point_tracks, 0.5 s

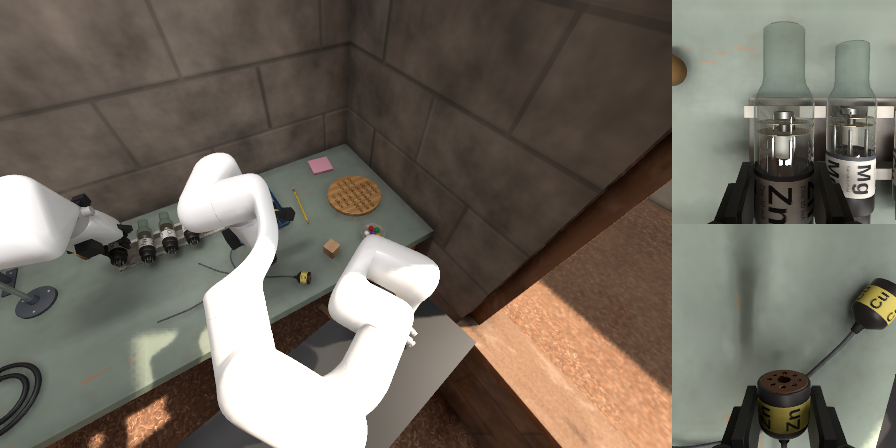R -180 76 670, 13 65 75, 56 57 -60, 31. L -568 54 677, -15 38 91, 86 -40 31, 37. Camera 650, 0 -62 -78
0: (245.7, 221.8, 0.581)
1: (259.8, 246.7, 0.685)
2: (267.9, 259.6, 0.655)
10: (77.4, 227.2, 0.567)
11: (124.4, 239.5, 0.685)
12: (99.4, 249.1, 0.668)

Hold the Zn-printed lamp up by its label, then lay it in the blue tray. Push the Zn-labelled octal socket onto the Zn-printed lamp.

0: (254.2, 210.5, 0.562)
1: (256.0, 239.1, 0.660)
2: (261.3, 244.0, 0.653)
10: (89.5, 208.5, 0.551)
11: (138.3, 223.7, 0.668)
12: (118.9, 232.3, 0.658)
